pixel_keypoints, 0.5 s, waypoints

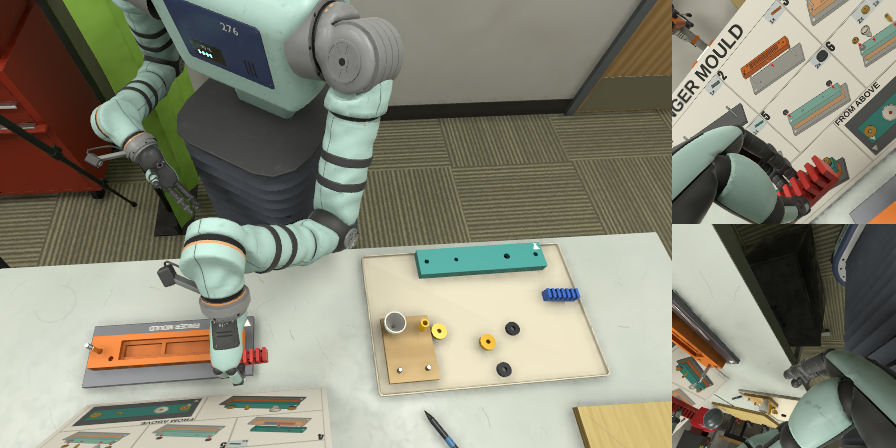R -309 -51 778, 57 57 -59, 39 45 81, 81, tips 13 -10 103, 18 89 104, 3 90 105. L -155 206 615, -2 48 88, -13 -87 47, 15, tips 13 -23 105, 17 -51 106, 3 -51 105. Base. Camera 792, 3 -50 -87

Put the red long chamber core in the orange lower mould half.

R321413500320438500357477500 L317646596344666574343685586t501489497i500508497m500504498 B500500500
